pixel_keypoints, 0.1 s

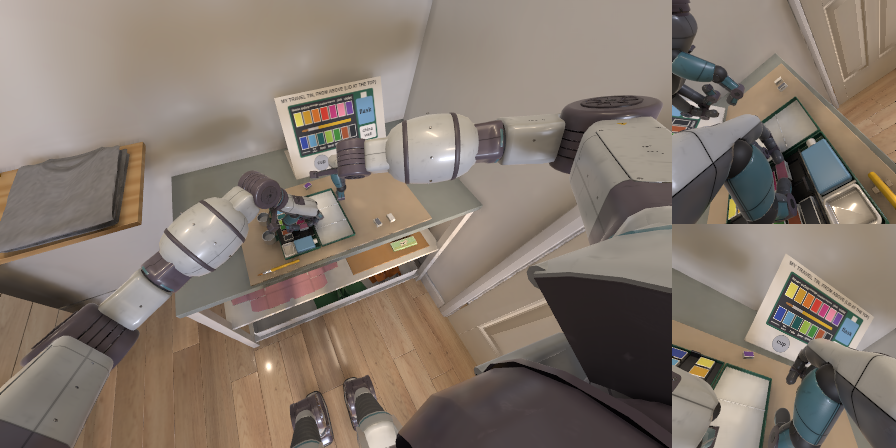R 7 -124 828, 1 55 83, -13 -82 55, 26, tips 24 26 133, 25 90 135, 9 55 92. L -114 9 846, -13 52 84, -90 30 -32, 13, tips 24 -35 133, 26 -80 135, 8 -56 78. Camera 733, 0 -55 -83

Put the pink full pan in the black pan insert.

R501404501502454497500436504t501500500i500500500m500500500 L462470509463504508469501501t501495498i501505498m500500500
